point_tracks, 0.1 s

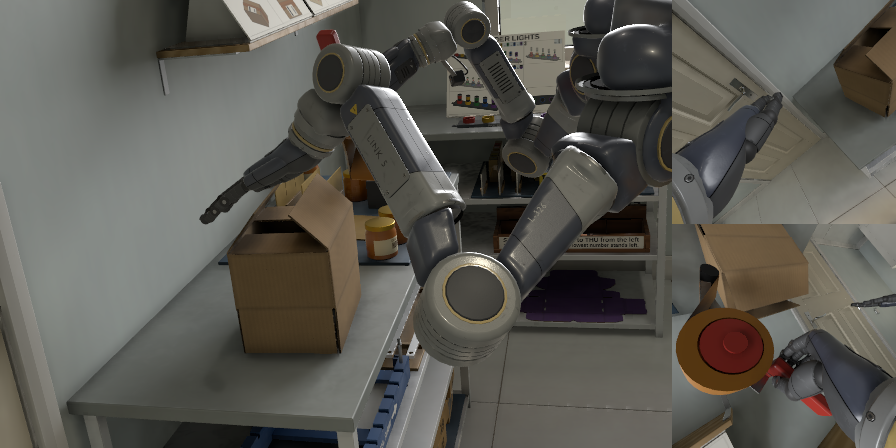R 15 -250 1451, -88 -5 48, -31 82 -48, 16, tips 16 32 124, 23 64 126, 5 62 125, -12 59 121, -27 58 109. L -65 11 1048, 7 93 35, 91 8 -41, 28, tips 53 -105 73, 27 -143 97, 4 -153 102, -18 -145 97, -40 -123 86. Base. Camera 668, -11 -94 -33
0: (404.9, 80.8, 1.394)
1: (346.2, 75.9, 1.460)
2: (340.2, 90.7, 1.442)
3: (0.016, 0.032, 0.124)
4: (0.023, 0.064, 0.126)
5: (0.005, 0.062, 0.125)
6: (-0.012, 0.059, 0.121)
7: (-0.027, 0.058, 0.109)
10: (275.7, 141.3, 1.006)
11: (301.2, 233.0, 1.039)
12: (268.2, 229.7, 1.058)
13: (0.053, -0.105, 0.073)
14: (0.027, -0.143, 0.097)
15: (0.004, -0.153, 0.102)
16: (-0.018, -0.145, 0.097)
17: (-0.040, -0.123, 0.086)
base: (0.000, 0.000, 0.000)

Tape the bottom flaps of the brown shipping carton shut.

0: (382.7, 77.4, 1.435)
1: (321.3, 78.6, 1.485)
2: (318.7, 86.4, 1.472)
3: (0.016, 0.069, 0.106)
4: (0.020, 0.037, 0.114)
5: (0.005, 0.051, 0.121)
6: (-0.012, 0.056, 0.120)
10: (284.4, 142.6, 1.065)
11: (302.9, 230.0, 1.101)
12: (271.5, 223.9, 1.121)
13: (0.055, -0.104, 0.075)
15: (0.004, -0.154, 0.102)
16: (-0.018, -0.145, 0.098)
17: (-0.040, -0.122, 0.086)
